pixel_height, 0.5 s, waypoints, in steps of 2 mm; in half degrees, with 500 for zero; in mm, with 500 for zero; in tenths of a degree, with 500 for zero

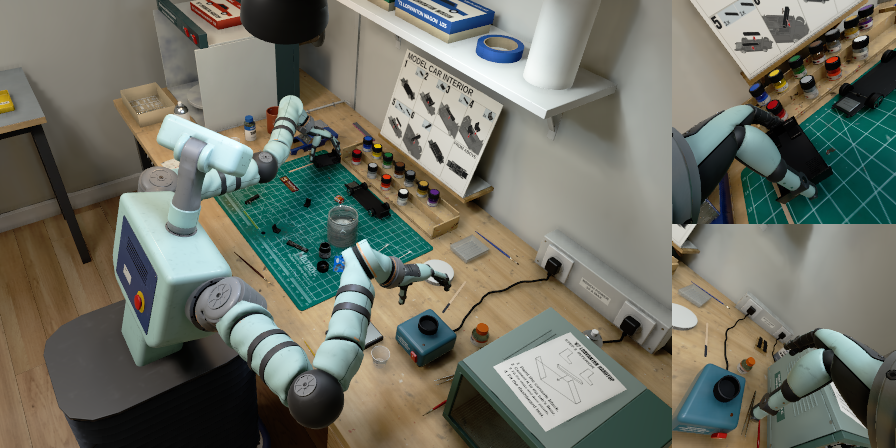R 217 890 799, 31 95 8, 92 -32 22, 81, tips 13 -10 103, 18 89 104, 3 90 105. L -2 1048 1549, 14 95 -28, -90 0 -43, 81, tips 12 12 103, 18 -88 105, 3 -87 106. Base. Camera 1889, 2 66 75, 100 -3 0

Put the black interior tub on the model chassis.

R422292500t500500500 L339131458540454487491t499486503i499509502m500504500 B500500500
